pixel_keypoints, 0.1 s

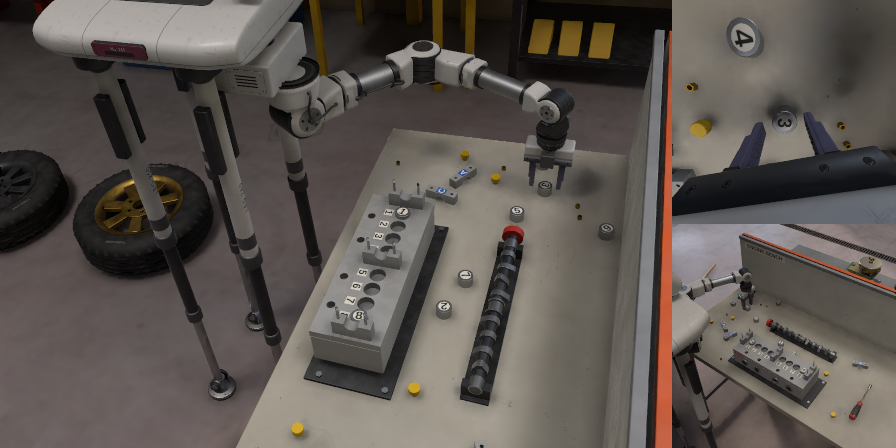R 520 -105 1711, 10 73 68, 94 16 -31, 54. Base. Camera 1997, -11 -73 -68

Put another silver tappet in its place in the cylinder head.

R712381502692436502722442502 B500500500
